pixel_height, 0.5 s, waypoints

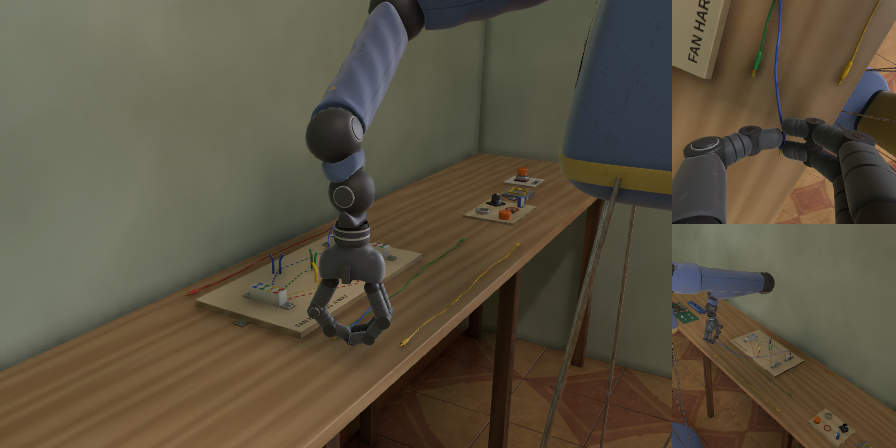R 25 561 1092, 0 100 0, 97 0 -22, 0, tips 0 -13 158, 15 6 160, -15 9 160. Base. Camera 604, 0 31 95, 100 0 0

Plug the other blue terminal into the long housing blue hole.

R362274154500501501501t500506496i500495497m500494497 B500500500
